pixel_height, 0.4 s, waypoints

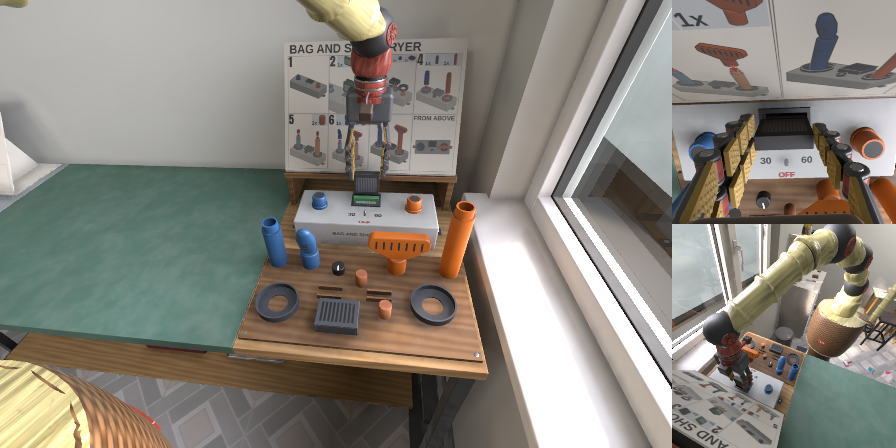R 54 396 647, -2 100 -1, 99 1 -12, 59. Base. Camera 517, -3 66 75, 100 5 0

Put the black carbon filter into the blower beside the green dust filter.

R366170114500500499494 B500500500
